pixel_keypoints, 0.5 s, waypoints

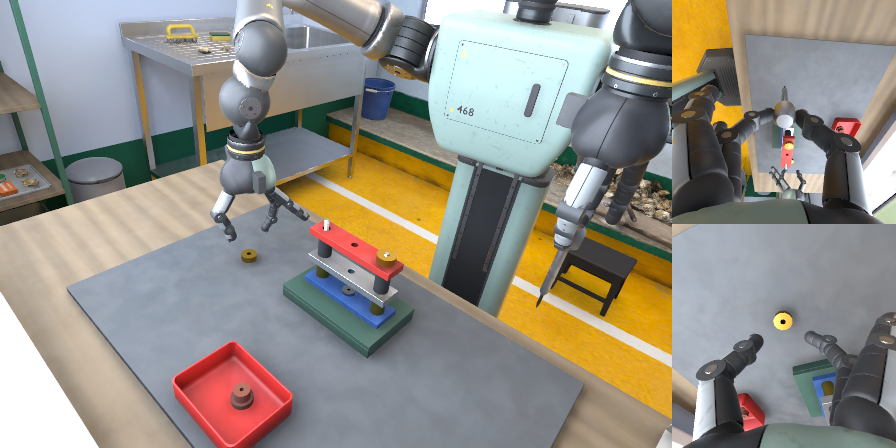R -157 7 792, -8 83 54, 83 -24 50, 48, tips 0 -34 145, 23 101 131, 0 32 146, -23 102 129. L 255 4 471, -9 84 54, -69 34 -65, 20, tips 0 21 145, 23 -78 145, 0 -17 146, -23 -78 145. Base. Camera 532, 8 -84 -54

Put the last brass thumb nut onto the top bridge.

R411457537400546540425534529t500509500i500502498m500491500r500500500 L783343500730510510738498490t500487495i500499500m500519492r500499500 B500500500
